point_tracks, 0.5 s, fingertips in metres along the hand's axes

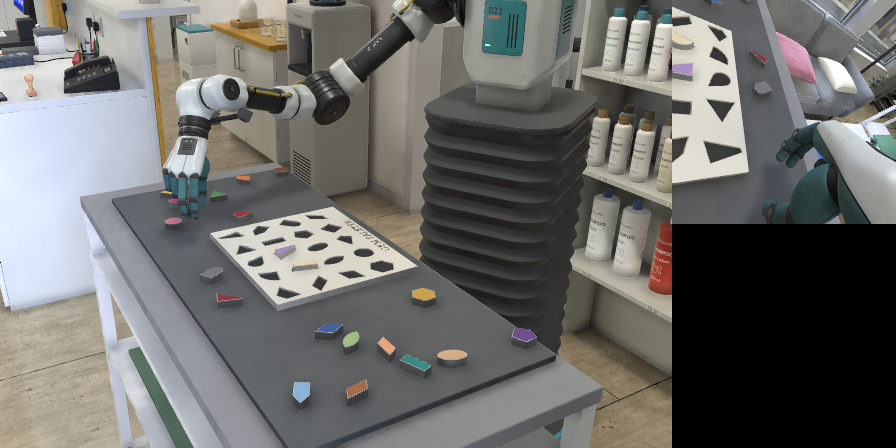R -279 -35 1421, 0 91 41, -14 41 -90, 45, tips 15 17 124, 23 77 125, 7 77 125, -10 40 66, -21 39 59. Base. Camera 1426, 0 -91 -41
0: (190.8, 148.5, 1.372)
1: (201.1, 199.3, 1.451)
2: (190.7, 211.9, 1.392)
3 thumb: (0.015, 0.017, 0.124)
4 index: (0.023, 0.077, 0.125)
5 middle: (0.007, 0.077, 0.125)
6 ring: (-0.010, 0.040, 0.066)
7 little: (-0.021, 0.039, 0.059)
base: (0.000, 0.000, 0.000)

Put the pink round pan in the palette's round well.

0: (164.8, 148.1, 1.419)
1: (177.3, 197.6, 1.497)
2: (163.6, 209.3, 1.440)
4 index: (0.023, 0.076, 0.125)
